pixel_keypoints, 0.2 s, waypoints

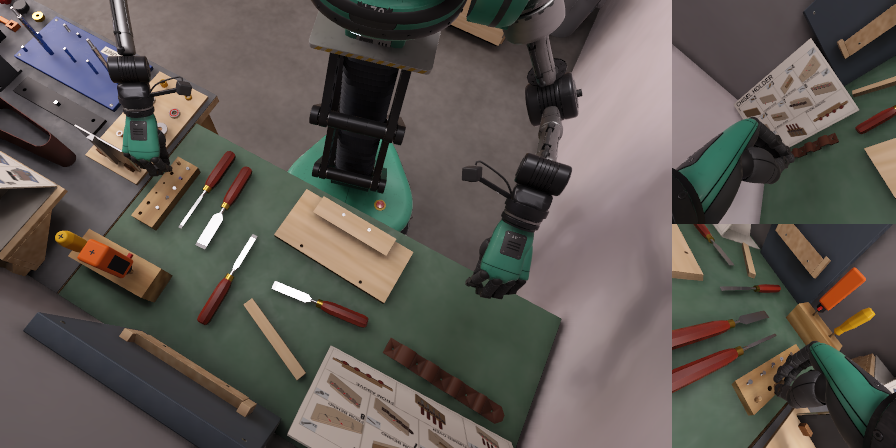R -400 -140 926, -3 33 94, -3 94 -33, 0, tips 15 41 125, 24 55 126, 6 55 125, -10 40 64, -22 40 57. L 252 105 723, -12 55 83, 31 -77 55, 0, tips 13 -49 121, 22 -49 125, 3 -49 124, -13 -51 122, -28 -53 110. Base. Camera 1732, 4 -33 -94

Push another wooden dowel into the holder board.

R307366495329403495328414495t500503500i499498499m500499500r500500500l500500500 L667536500t507470480i497521488m502510494r500499500 B500500500
